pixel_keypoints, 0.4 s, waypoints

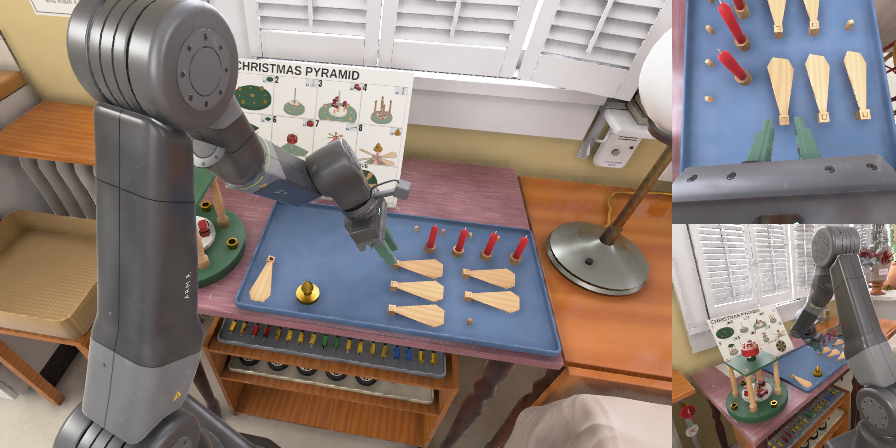R 108 55 791, 48 67 56, -15 70 -70, 25. Base. Camera 643, 1 -71 -70

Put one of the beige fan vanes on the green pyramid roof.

R533492520560542514559564520 B500500500
